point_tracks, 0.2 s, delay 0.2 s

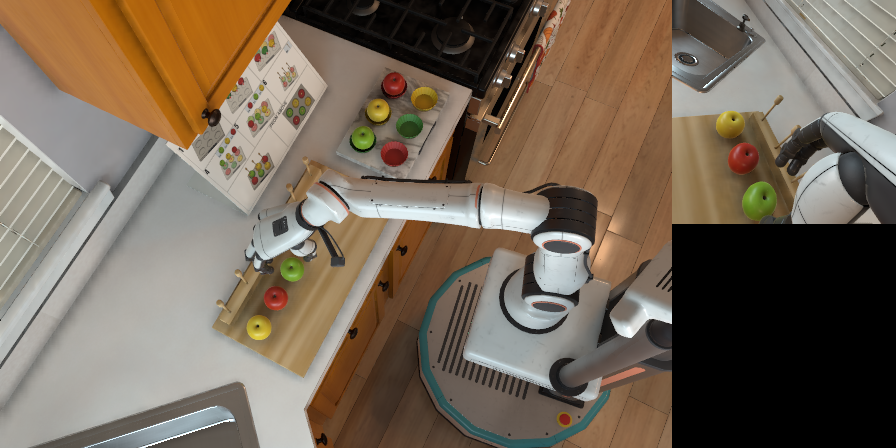R -109 82 1423, 9 35 93, -98 18 3, 68, tips 21 22 177, 34 111 178, 9 111 178, -14 57 94, -30 56 85. Base. Camera 1460, -8 -35 -93
0: (277.5, 242.0, 1.312)
1: (305.9, 255.6, 1.422)
2: (267.8, 262.6, 1.425)
3: (0.021, 0.022, 0.177)
4: (0.034, 0.111, 0.178)
5: (0.009, 0.111, 0.178)
6: (-0.014, 0.057, 0.094)
7: (-0.030, 0.056, 0.085)
base: (0.000, 0.000, 0.000)

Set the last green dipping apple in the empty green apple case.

0: (278.7, 244.5, 1.327)
1: (306.1, 258.2, 1.437)
2: (268.5, 264.9, 1.439)
7: (-0.030, 0.056, 0.084)
